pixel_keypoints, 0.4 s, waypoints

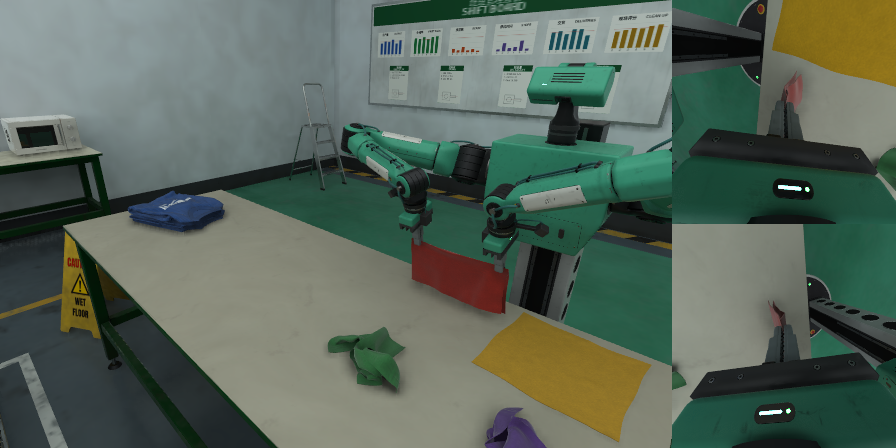R 258 51 1203, 20 81 56, 66 -53 53, 2. L 444 115 1041, 20 81 55, -66 53 -53, 2. Base. Camera 1459, 0 -93 -37

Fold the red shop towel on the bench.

R578475500580524502583522498 L663509500661564502662559498 B500500500
